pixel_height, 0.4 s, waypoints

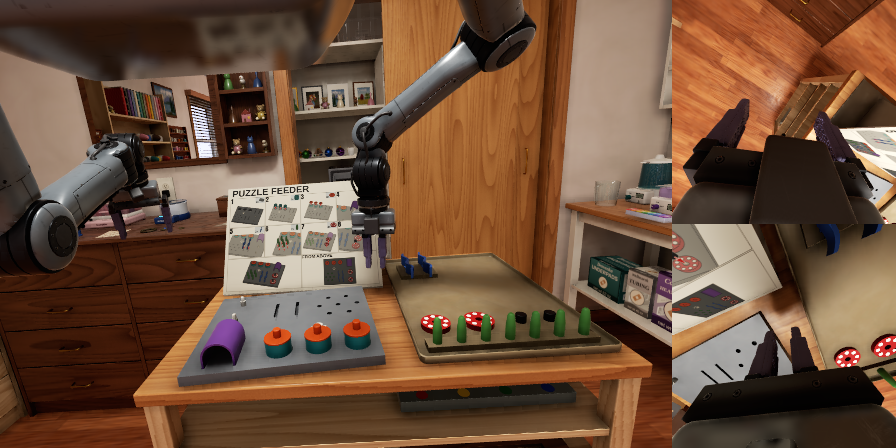R 73 268 722, 0 100 0, 97 0 -23, 22. L -498 167 804, -11 95 28, 93 -1 38, 94. Base. Camera 361, -2 23 97, 100 8 0

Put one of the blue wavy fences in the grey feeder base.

R405246083501513500500 L146229193500500500500 B500500500
